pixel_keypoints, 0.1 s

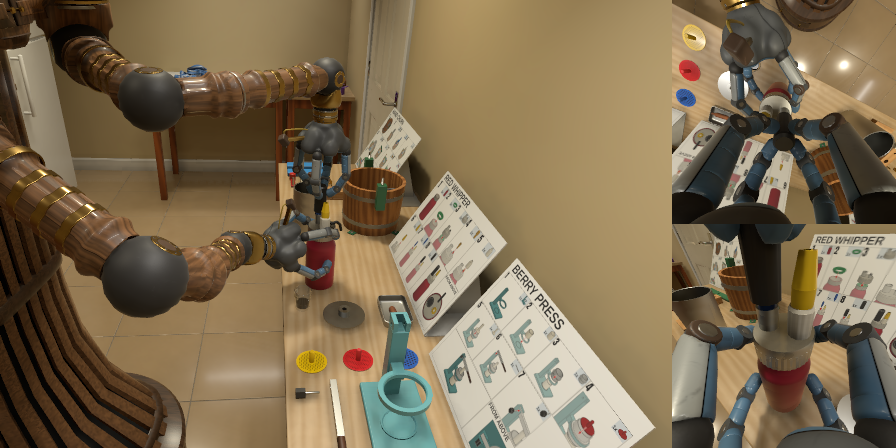R -47 53 1277, 63 -1 77, 31 92 -25, 96, tips 0 -59 178, 58 1 178, 4 57 178, -56 -6 178. L -38 -89 1229, -6 88 47, -97 -16 17, 25, tips 0 22 178, 22 0 178, 0 -22 178, -22 0 178. Base. Camera 783, 6 -88 -47

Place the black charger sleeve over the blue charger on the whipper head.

R450532501476503499487556502t502520494i471481489m478473491r525523491 L487380501479446500490449502t500490494i483501491m500515492r516501492 B500500500
